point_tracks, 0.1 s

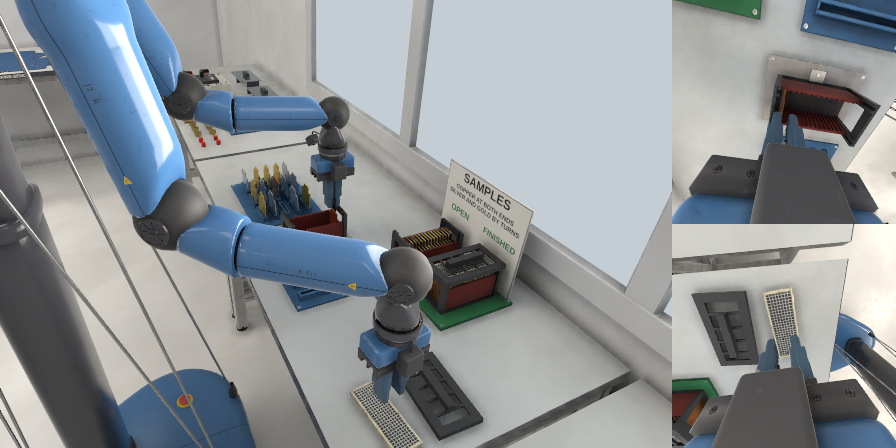R 83 254 709, -2 84 54, -86 27 -44, 20. L -10 -58 1133, -2 84 54, -91 22 -36, 9. Base. Camera 1478, 2 -84 -54
0: (395.1, 331.5, 0.644)
1: (398.5, 380.8, 0.718)
2: (377.7, 391.8, 0.700)
10: (331.6, 155.4, 1.068)
11: (325.6, 200.9, 1.128)
12: (336.3, 198.6, 1.138)
base: (0.000, 0.000, 0.000)

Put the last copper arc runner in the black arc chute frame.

0: (394.8, 331.4, 0.643)
1: (398.2, 380.7, 0.717)
2: (377.4, 391.7, 0.700)
10: (321.0, 147.8, 1.084)
11: (315.6, 193.1, 1.144)
12: (326.4, 190.8, 1.155)
